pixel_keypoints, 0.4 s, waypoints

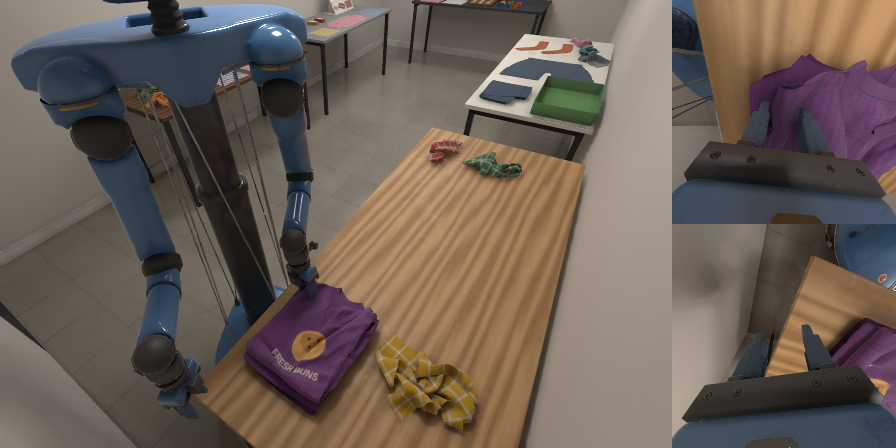R -340 433 834, 12 76 64, 7 -65 76, 49. L -93 224 1142, 15 77 62, 78 30 -56, 40. Base. Camera 1798, -4 -73 -68

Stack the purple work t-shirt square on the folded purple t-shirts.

R340729500355787500366743500 L464561502477603505466594500 B500500500
